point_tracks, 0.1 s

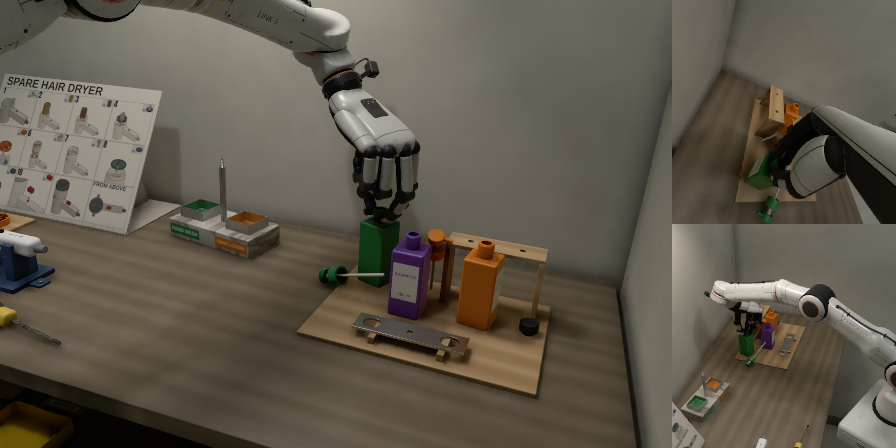R 75 -27 992, -4 92 38, 71 29 -64, 17, tips 21 43 177, 34 83 178, 9 81 179, -14 57 94, -30 56 85. Base. Camera 1306, 4 -93 -37
0: (385.9, 135.6, 0.946)
1: (372.2, 203.7, 1.004)
2: (389.3, 210.0, 0.980)
3: (0.021, 0.043, 0.177)
4: (0.034, 0.083, 0.178)
5: (0.009, 0.081, 0.179)
6: (-0.014, 0.057, 0.094)
7: (-0.030, 0.056, 0.085)
base: (0.000, 0.000, 0.000)

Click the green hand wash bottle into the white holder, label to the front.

0: (385.5, 134.9, 0.946)
1: (375.4, 204.4, 0.999)
2: (385.1, 207.9, 0.985)
3: (0.022, 0.054, 0.174)
4: (0.033, 0.079, 0.176)
5: (0.009, 0.079, 0.176)
6: (-0.014, 0.058, 0.090)
7: (-0.030, 0.056, 0.082)
